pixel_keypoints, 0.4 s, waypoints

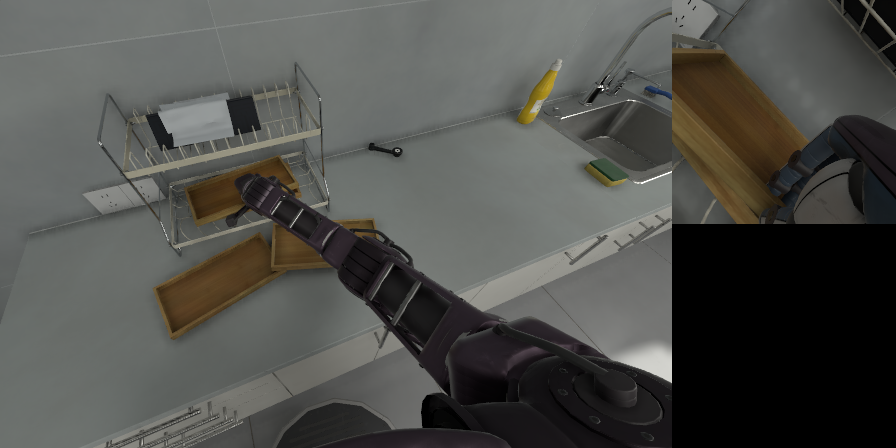R -226 -62 745, -12 36 92, -55 -80 24, 2, tips 12 28 104, 19 43 106, 3 43 104, -12 42 102, -23 40 92. Base. Head -16 52. Camera 1439, 0 -61 -79

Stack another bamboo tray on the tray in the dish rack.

R406430504415467505412461502t501528487i497484493m501490494r502494497l500500500 B500500500
